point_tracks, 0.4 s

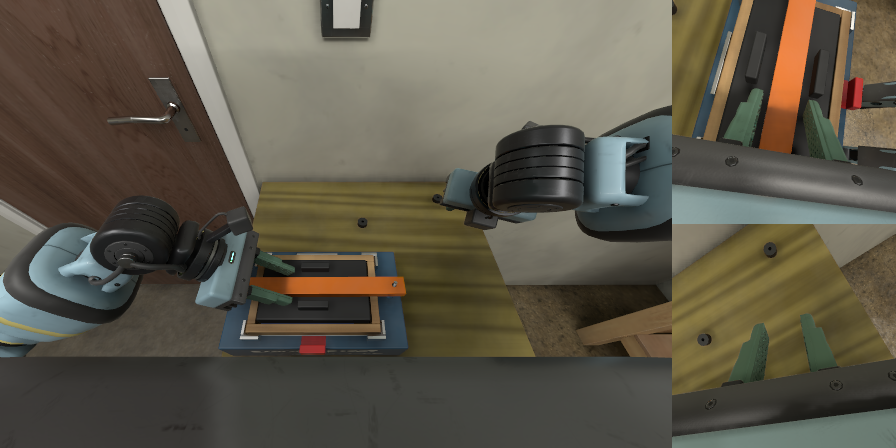R 232 -30 450, 17 10 98, 95 26 -19, 34. L -86 100 415, 68 42 60, 1 81 -59, 42. Base. Head 0 54. Camera 515, 0 -58 -81
0: (493.5, 191.9, 0.332)
1: (447.9, 202.9, 0.455)
2: (478.9, 210.3, 0.445)
10: (213.1, 258.9, 0.343)
11: (281.3, 301.8, 0.396)
12: (285.3, 266.1, 0.433)
base: (0.000, 0.000, 0.000)
head: (0.000, 0.950)

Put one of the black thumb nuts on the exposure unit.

0: (479.5, 172.2, 0.382)
1: (442.6, 193.7, 0.505)
2: (473.2, 204.7, 0.488)
10: (207.2, 233.4, 0.305)
11: (282.8, 282.5, 0.363)
12: (285.2, 246.6, 0.398)
